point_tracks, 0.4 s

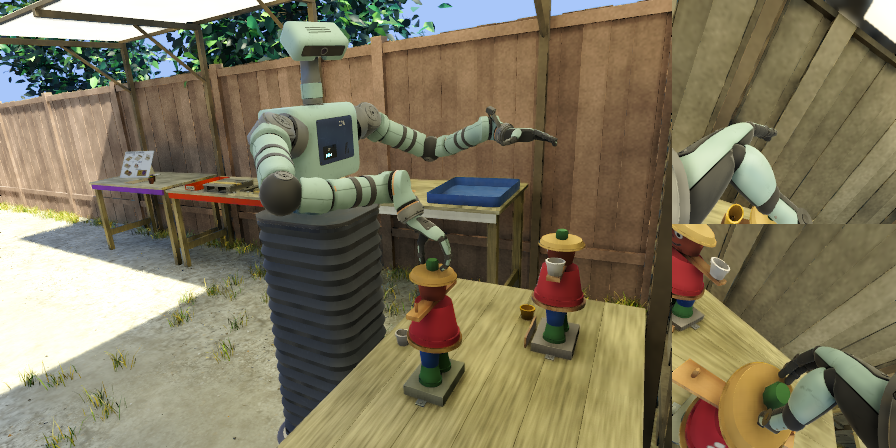R 231 91 1038, 8 96 28, 70 15 -70, 46, tips 13 9 105, 18 68 105, 4 68 105. L 545 -227 1238, -22 53 -82, -96 1 26, 81, tips 13 28 93, 17 -106 96, 3 -106 94. Base. Camera 728, -8 -96 -28
0: (431.9, 212.7, 1.004)
1: (420.9, 258.6, 1.061)
2: (444.9, 264.6, 1.015)
3: (0.013, 0.009, 0.105)
4: (0.018, 0.068, 0.105)
5: (0.004, 0.068, 0.105)
10: (522.7, 127.5, 1.336)
11: (509.2, 143.6, 1.251)
12: (547.8, 141.4, 1.225)
13: (0.013, 0.028, 0.093)
14: (0.017, -0.106, 0.096)
15: (0.003, -0.106, 0.094)
base: (0.000, 0.000, 0.000)

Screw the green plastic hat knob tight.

0: (431.1, 212.7, 1.007)
1: (418.1, 262.7, 1.040)
2: (445.6, 260.3, 1.041)
3: (0.012, 0.009, 0.105)
10: (522.6, 127.5, 1.336)
11: (509.2, 143.6, 1.250)
12: (547.8, 141.4, 1.224)
13: (0.013, 0.027, 0.093)
14: (0.018, -0.108, 0.092)
15: (0.004, -0.107, 0.094)
